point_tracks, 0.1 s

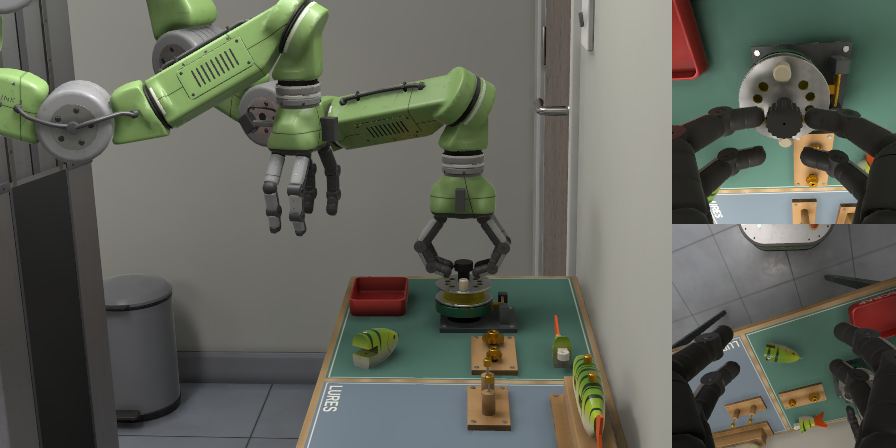R -43 -14 1493, 4 96 27, 40 -26 88, 85, tips 18 -51 147, 18 51 147, -18 51 147, -18 -51 147. L 183 75 1581, 2 98 20, 98 1 -19, 29, tips 18 23 131, 18 -23 131, -18 -23 130, -18 22 130. Base. Camera 1359, -4 -96 -27
0: (299.0, 125.7, 1.461)
1: (286.1, 223.0, 1.446)
2: (319.1, 203.5, 1.539)
3: (0.018, -0.051, 0.147)
4: (0.018, 0.051, 0.147)
5: (-0.018, 0.051, 0.147)
6: (-0.018, -0.051, 0.147)
10: (462.0, 192.9, 1.556)
11: (479.4, 275.5, 1.576)
12: (444.8, 274.7, 1.585)
13: (0.018, 0.023, 0.131)
14: (0.018, -0.023, 0.131)
15: (-0.018, -0.023, 0.130)
16: (-0.018, 0.022, 0.130)
base: (0.000, 0.000, 0.000)

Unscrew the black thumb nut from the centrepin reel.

0: (299.0, 125.7, 1.461)
1: (286.0, 223.0, 1.446)
2: (319.1, 203.5, 1.539)
3: (0.018, -0.052, 0.147)
4: (0.018, 0.051, 0.146)
5: (-0.018, 0.051, 0.146)
6: (-0.018, -0.051, 0.146)
10: (458.3, 192.6, 1.558)
11: (468.7, 277.5, 1.569)
12: (442.4, 271.5, 1.599)
13: (0.018, 0.022, 0.131)
14: (0.018, -0.022, 0.131)
15: (-0.018, -0.022, 0.130)
16: (-0.018, 0.021, 0.130)
